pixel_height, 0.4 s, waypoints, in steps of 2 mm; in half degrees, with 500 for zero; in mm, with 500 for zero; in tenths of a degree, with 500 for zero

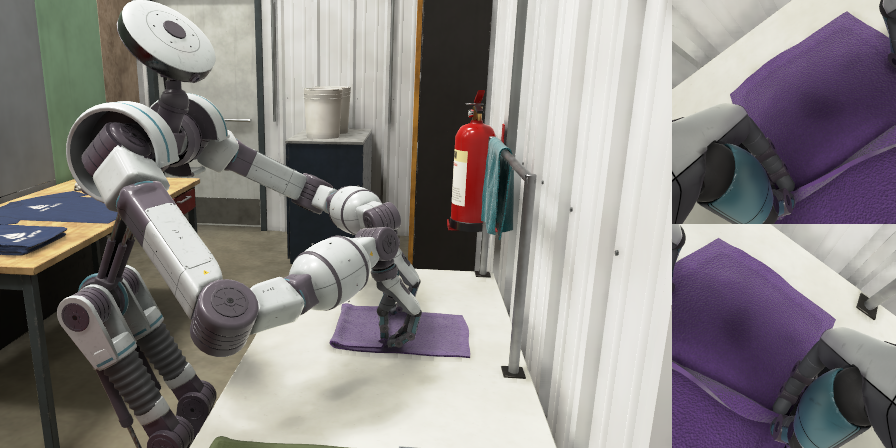R 135 668 1394, -33 94 4, 93 34 -12, 0, tips 23 50 152, 29 72 154, 6 69 153. L 158 670 1591, -34 94 5, -93 -35 12, 0, tips 21 -54 151, 27 -71 154, 6 -65 152. Base. Camera 1502, 0 26 97, 100 0 0

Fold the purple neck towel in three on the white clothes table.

R388336416498500480508t498493501i501501500m500504501 L390305416497500479504t501508502i502500500m500494503 B500500500
